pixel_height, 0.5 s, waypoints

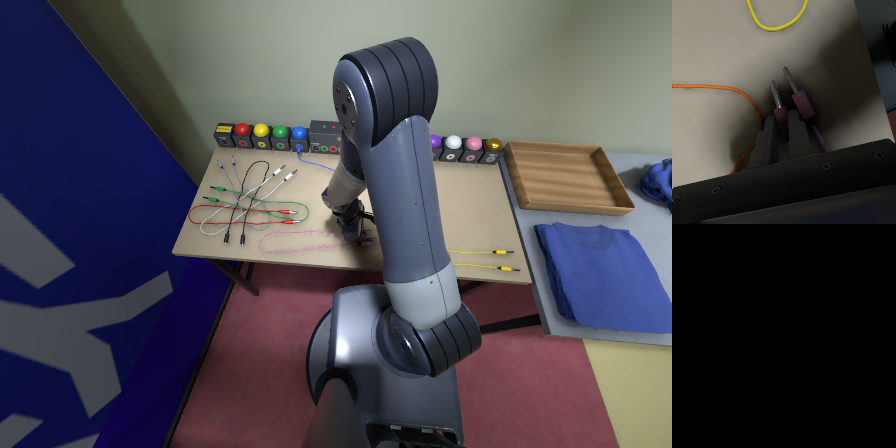R 83 714 342, 33 94 -4, -14 1 -99, 13. Base. Head 5 62. Camera 729, 0 88 47, 100 0 0

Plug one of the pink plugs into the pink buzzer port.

R363231029501500499487 B500500500 E499499
